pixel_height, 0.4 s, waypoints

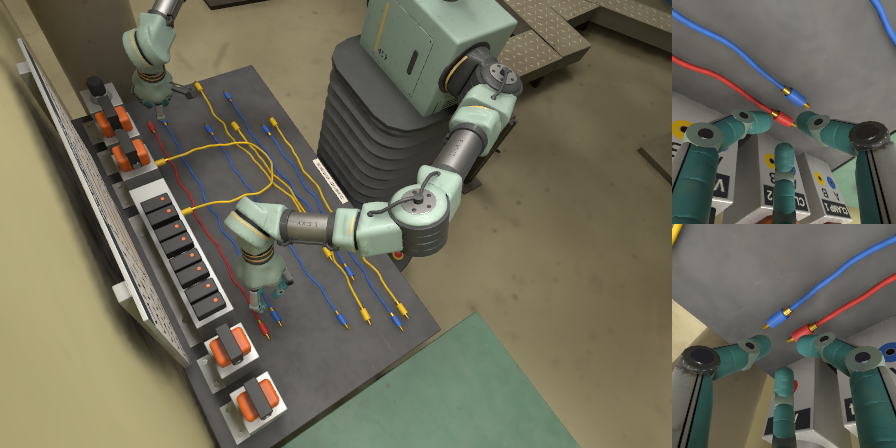R -338 875 782, -16 97 20, -63 6 -77, 26, tips 0 -21 147, 18 11 147, -18 11 147. L -20 875 287, 11 97 -23, 97 -5 26, 26, tips 0 21 146, 18 -11 147, -18 -10 147. Base. Camera 962, 13 87 47, 99 -15 0

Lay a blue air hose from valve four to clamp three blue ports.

R157114048499518497499i500500500m500500500 L267308047503482500499t500500500i500500500m500500499 B500500500
